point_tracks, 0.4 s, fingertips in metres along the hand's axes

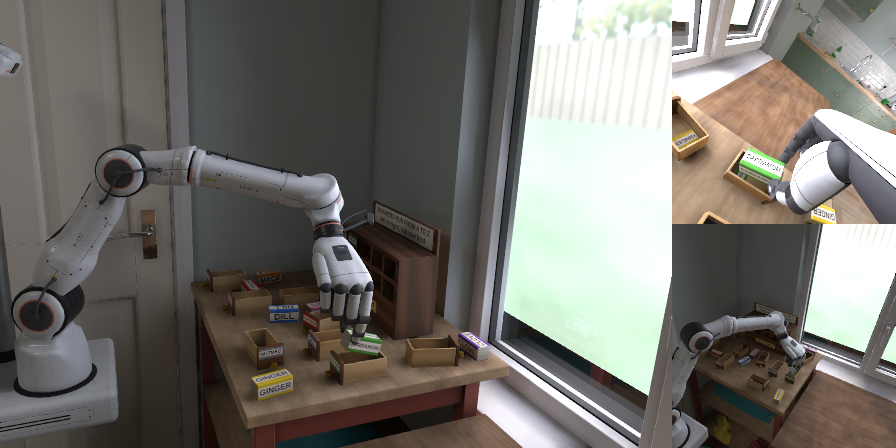R 29 220 1137, -3 97 25, 38 24 -89, 17, tips 22 40 176, 22 92 178, 10 64 89, -14 61 79, -31 60 72. Base. Camera 600, 3 -97 -25
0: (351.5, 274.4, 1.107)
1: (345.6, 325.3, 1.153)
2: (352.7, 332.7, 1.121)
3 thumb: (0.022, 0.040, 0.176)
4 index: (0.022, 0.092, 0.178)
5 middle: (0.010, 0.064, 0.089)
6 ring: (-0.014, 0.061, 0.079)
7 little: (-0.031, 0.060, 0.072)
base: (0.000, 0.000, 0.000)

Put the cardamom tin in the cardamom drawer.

0: (350.3, 290.8, 1.116)
1: (346.1, 342.3, 1.155)
2: (350.3, 346.8, 1.136)
3 thumb: (0.024, 0.054, 0.172)
4 index: (0.024, 0.079, 0.174)
6 ring: (-0.015, 0.061, 0.079)
7 little: (-0.031, 0.059, 0.072)
